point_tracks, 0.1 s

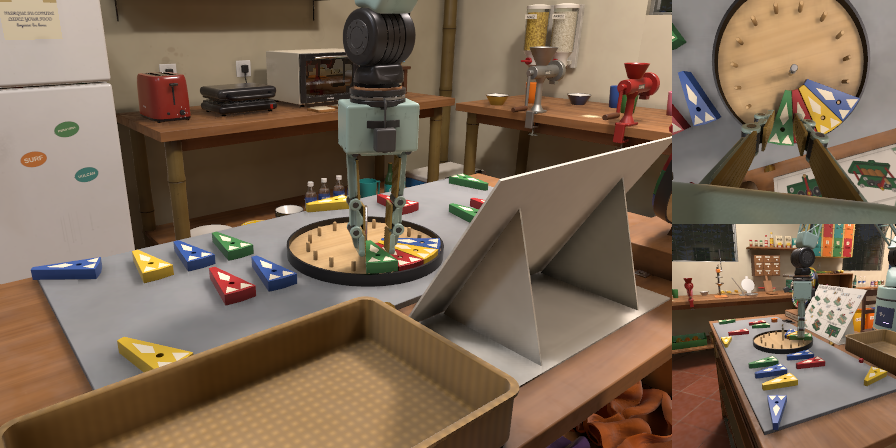R 69 27 974, 1 94 34, 99 -6 15, 39. Base. Camera 431, -1 -94 -34
0: (375.4, 172.3, 0.933)
1: (357.8, 239.5, 0.970)
2: (390.4, 237.3, 0.979)
base: (0.000, 0.000, 0.000)

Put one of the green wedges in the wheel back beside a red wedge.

0: (375.4, 175.2, 0.935)
1: (360.9, 242.0, 0.973)
2: (387.3, 240.1, 0.980)
